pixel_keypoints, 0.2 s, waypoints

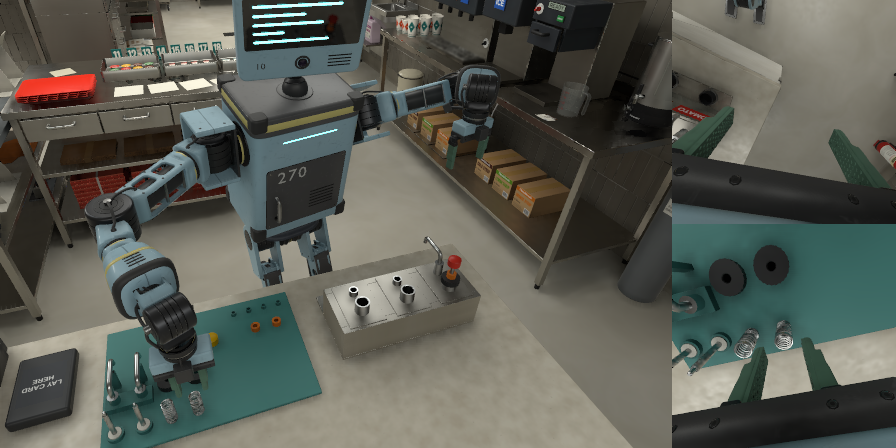R -293 330 895, -2 80 60, 94 -19 28, 40. L 374 -188 1273, -2 80 60, 84 -31 44, 110. Base. Camera 906, 2 -80 -60

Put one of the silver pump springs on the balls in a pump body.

R346695514344754514371744512 L636344500 B500500500
